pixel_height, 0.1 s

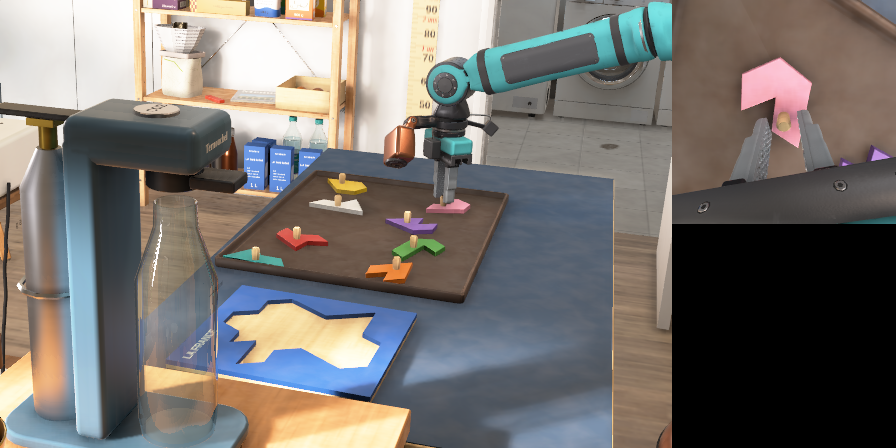R 236 594 1882, 0 100 0, 40 -1 -92, 27. Camera 633, 1 33 94, 100 -4 0

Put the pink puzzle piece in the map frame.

R443197030500500500500
